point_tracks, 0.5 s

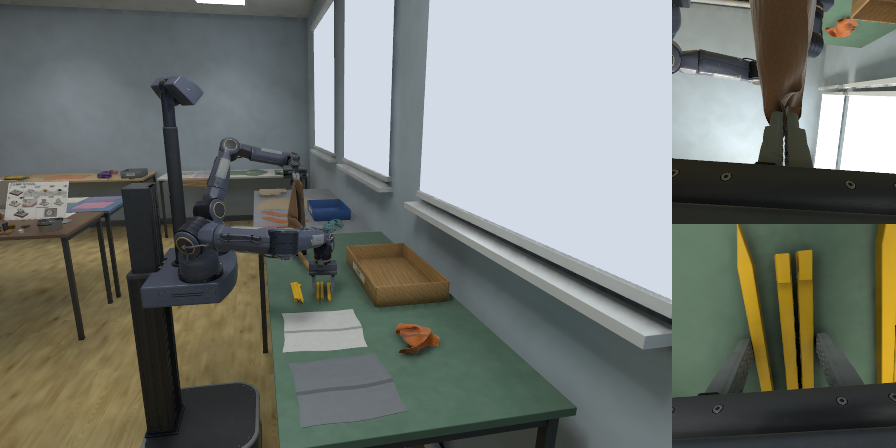R -52 268 1654, 1 97 25, -100 2 -4, 61. L -180 -199 1871, 18 54 -82, 98 -4 19, 2. Base. Camera 688, 0 -97 -25
0: (321.8, 261.1, 1.624)
1: (332.2, 288.7, 1.656)
2: (312.2, 289.2, 1.653)
10: (293.4, 168.5, 1.970)
11: (298.3, 179.8, 1.873)
12: (293.5, 179.9, 1.869)
base: (0.000, 0.000, 0.000)

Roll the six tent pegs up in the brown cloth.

0: (321.8, 261.1, 1.625)
1: (331.0, 288.8, 1.656)
2: (313.3, 289.2, 1.653)
10: (293.4, 168.5, 1.970)
11: (298.0, 179.7, 1.873)
12: (293.7, 179.8, 1.870)
